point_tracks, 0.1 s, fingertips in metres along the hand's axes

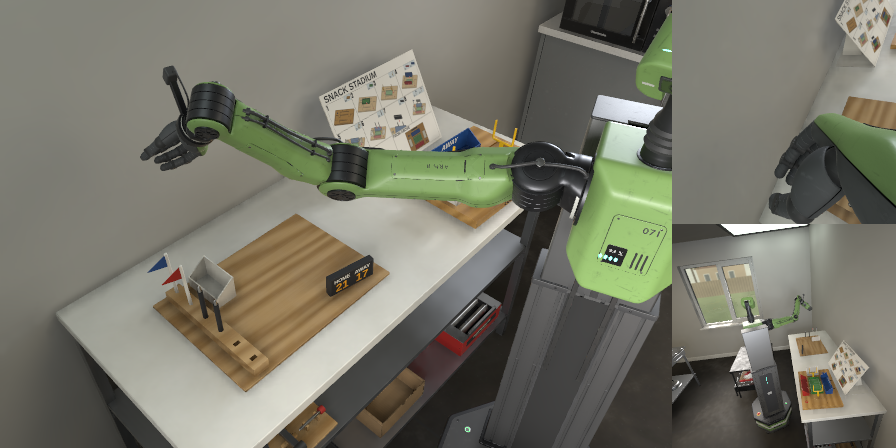R -331 -127 1062, -84 41 35, 30 -19 94, 17, tips 15 31 124, 21 63 125, 4 63 125, -13 64 121. Base. Camera 1917, 0 -76 -65
0: (202.7, 122.0, 1.020)
1: (145.8, 153.7, 1.045)
2: (157.9, 152.2, 1.080)
3 thumb: (0.015, 0.031, 0.124)
4 index: (0.021, 0.063, 0.125)
5 middle: (0.004, 0.063, 0.125)
6 ring: (-0.013, 0.064, 0.121)
base: (0.000, 0.000, 0.000)

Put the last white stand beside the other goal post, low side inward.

0: (206.0, 134.0, 1.037)
1: (149.6, 164.9, 1.061)
2: (161.2, 163.1, 1.095)
3 thumb: (0.014, 0.031, 0.124)
4 index: (0.021, 0.062, 0.125)
5 middle: (0.003, 0.064, 0.125)
